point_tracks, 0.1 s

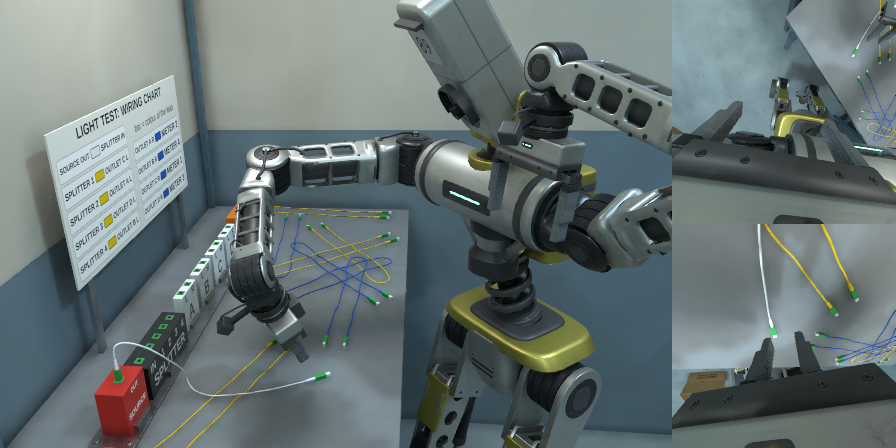R -72 229 1135, 31 69 65, -50 -46 73, 30. L 268 -11 874, -7 92 39, -50 -37 78, 110. Base. Camera 726, -3 -92 -39
0: (271.4, 307.9, 1.057)
1: (302.3, 355.9, 1.116)
2: (290.0, 339.2, 1.153)
10: (541.0, 132.9, 0.827)
11: (492.0, 199.9, 0.925)
12: (560.3, 233.1, 0.823)
base: (0.000, 0.000, 0.000)

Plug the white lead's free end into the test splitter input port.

0: (265.0, 320.0, 1.067)
1: (311.1, 358.2, 1.121)
2: (299.7, 342.5, 1.160)
10: (540.9, 132.9, 0.827)
11: (491.9, 199.9, 0.925)
12: (560.2, 233.1, 0.823)
